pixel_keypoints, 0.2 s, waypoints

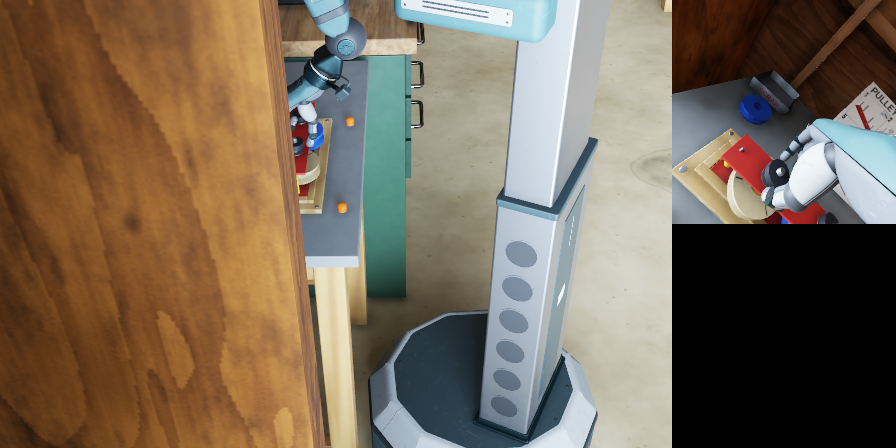R -82 -162 1615, 6 77 63, -100 4 5, 28, tips 15 17 124, 15 76 125, 6 43 74. Base. Camera 1847, -6 -77 -63

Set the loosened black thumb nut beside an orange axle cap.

R452296500468375500448376500t500505500i500495500 B500500500
